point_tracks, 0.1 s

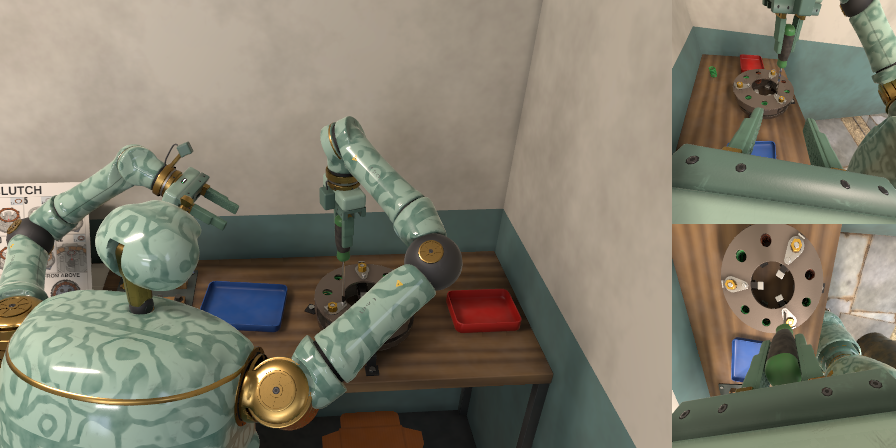R 15 24 1276, 0 84 54, 35 50 -79, 29. L -224 -18 1304, 87 50 4, -27 53 -80, 52. Base. Camera 991, 2 -84 -55
0: (343.0, 182.5, 1.211)
1: (338.2, 228.9, 1.295)
2: (347.1, 241.6, 1.256)
10: (173.9, 185.2, 1.300)
11: (218.1, 223.8, 1.275)
12: (232.4, 205.4, 1.333)
base: (0.000, 0.000, 0.000)

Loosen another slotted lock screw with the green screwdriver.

0: (344.4, 185.3, 1.209)
1: (339.7, 232.4, 1.290)
2: (346.9, 242.7, 1.260)
10: (174.1, 185.1, 1.300)
11: (218.2, 223.7, 1.276)
12: (232.5, 205.4, 1.334)
